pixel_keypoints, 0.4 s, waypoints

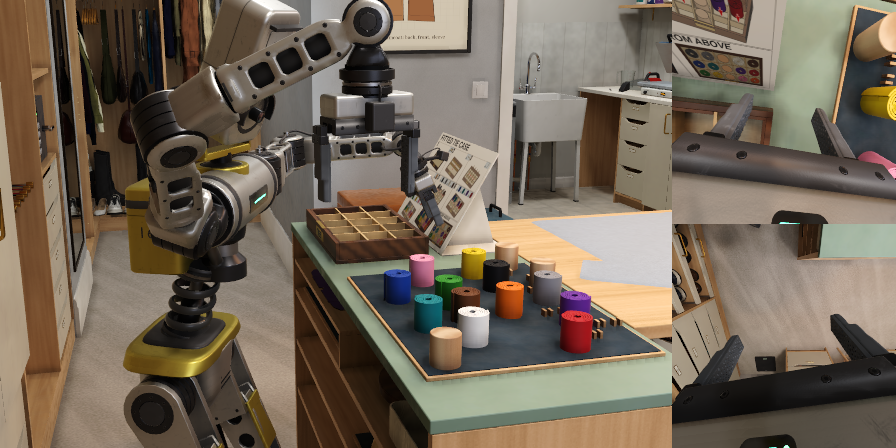R 40 -47 1049, 1 97 25, 90 -11 41, 110. L 250 -19 2067, 39 88 28, 15 24 -96, 74. Base. Camera 602, -1 -97 -24

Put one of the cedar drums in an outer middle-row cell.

R530305500 L642434452661509451650494453 B500500500
